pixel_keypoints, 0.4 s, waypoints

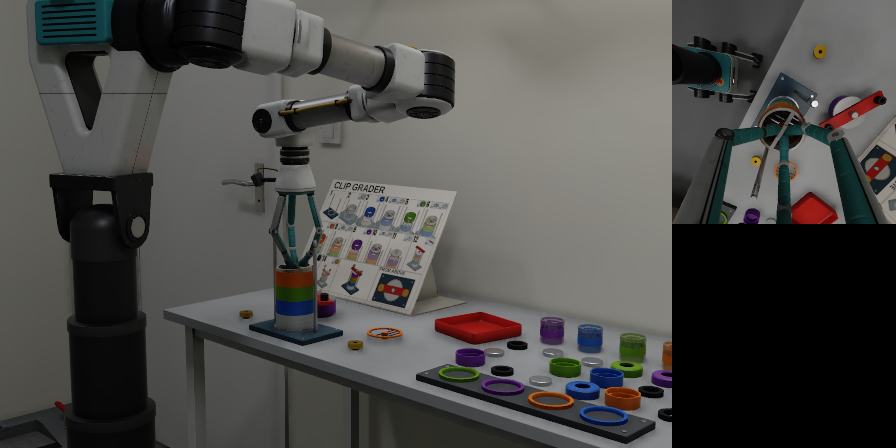R -81 80 1796, 1 99 14, 73 -10 68, 4, tips 0 -11 200, 7 3 199, -5 3 199. Base. Camera 1283, -1 -99 -14

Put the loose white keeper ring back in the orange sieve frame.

R459480501456568502463566500t500506498i498495499m503495498
